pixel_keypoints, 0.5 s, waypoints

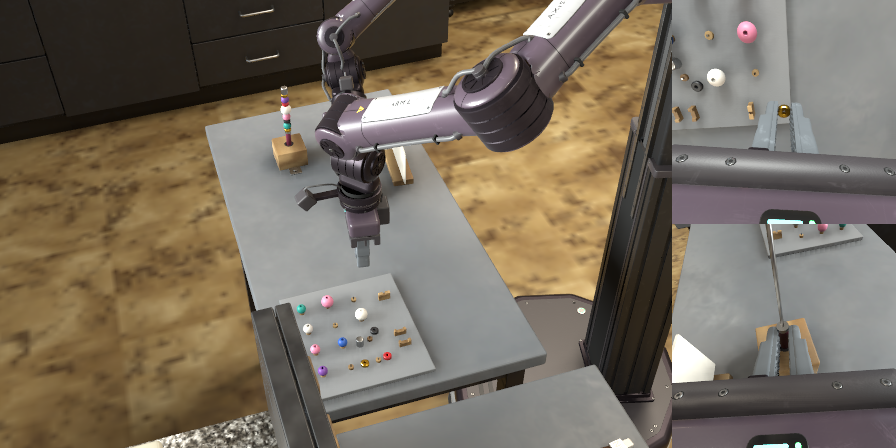R 43 -99 1608, 12 95 -30, -99 11 -4, 9. L 44 52 1417, 5 74 67, -12 -67 74, 12. Base. Camera 1067, -5 -74 -67

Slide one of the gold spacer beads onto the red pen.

R514335500527419500516421500 L519295528523379523520389530 B500500500
